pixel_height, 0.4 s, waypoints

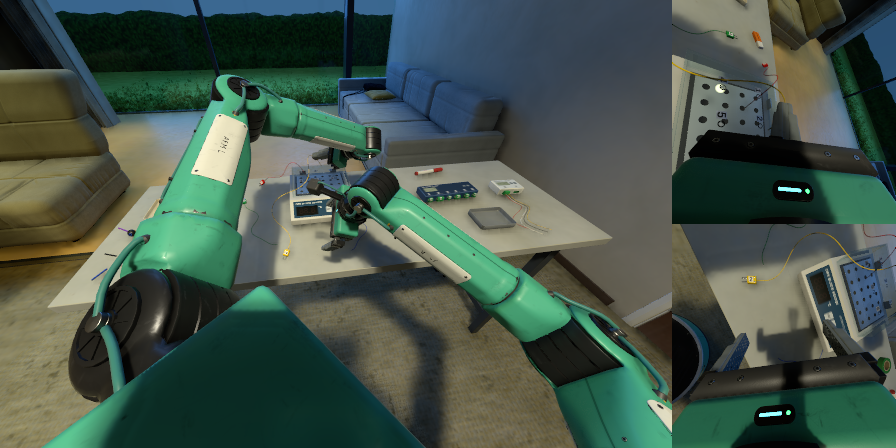R -18 390 424, -40 79 46, 8 -47 88, 110. L -70 355 748, -82 40 41, 12 -57 81, 0. Camera 513, 0 67 74, 100 0 0

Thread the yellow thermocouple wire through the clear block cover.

R328224123500500500500 L315155153491517519500
